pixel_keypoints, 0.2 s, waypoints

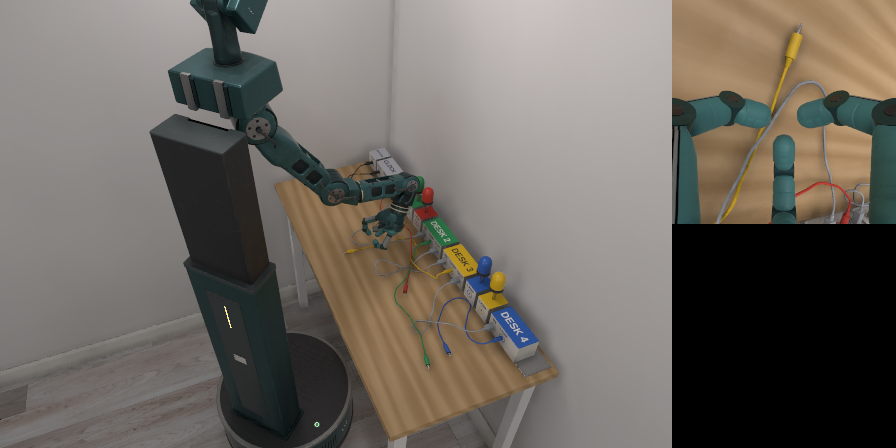R 126 47 1759, -49 50 72, -16 -86 49, 24, tips 0 -20 137, 18 10 137, -17 10 137. Base. Camera 1287, -4 -74 -67

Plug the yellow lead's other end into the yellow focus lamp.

R546476529531521513522505513t500500500i500500500m500500500 B500500500
